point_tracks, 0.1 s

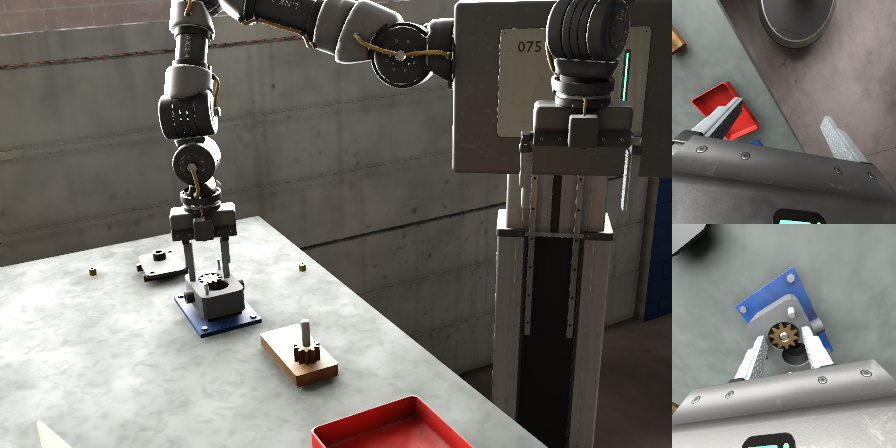R -227 86 1363, 4 94 35, 99 -9 13, 49. L 302 -32 957, 4 94 35, 97 4 -22, 110. Base. Camera 619, -4 -94 -35
0: (201.4, 207.9, 1.321)
1: (188.9, 272.9, 1.359)
2: (227.6, 269.1, 1.368)
10: (581.5, 103.2, 0.915)
11: (629.7, 199.4, 0.942)
12: (521.7, 196.2, 0.971)
base: (0.000, 0.000, 0.000)

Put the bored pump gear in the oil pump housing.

0: (201.7, 206.7, 1.320)
1: (187.7, 271.9, 1.358)
2: (229.3, 267.8, 1.367)
10: (581.6, 103.3, 0.915)
11: (629.7, 199.5, 0.942)
12: (521.7, 196.3, 0.971)
